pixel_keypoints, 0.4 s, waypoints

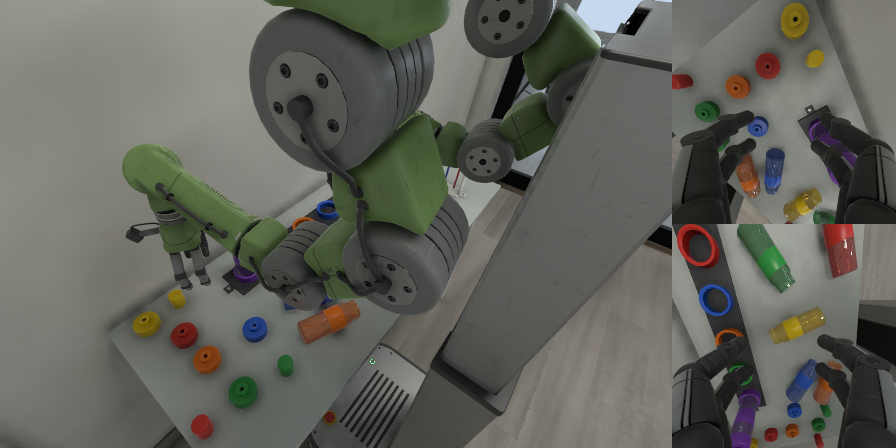R 39 -90 870, 5 75 66, 68 45 -57, 77, tips 18 -48 147, 18 45 147, -18 45 147, -18 -45 147. L -301 94 712, -1 73 68, -30 -65 70, 73, tips 18 48 147, 18 -41 147, -18 -41 147, -18 41 147. Base. Camera 1507, 2 -73 -69

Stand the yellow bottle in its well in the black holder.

R512419531498477500531474555t500504500i500498500m500498500r500502500 L316535533327576509345604551t500493500i500502500m500502500r500498500 B500500500
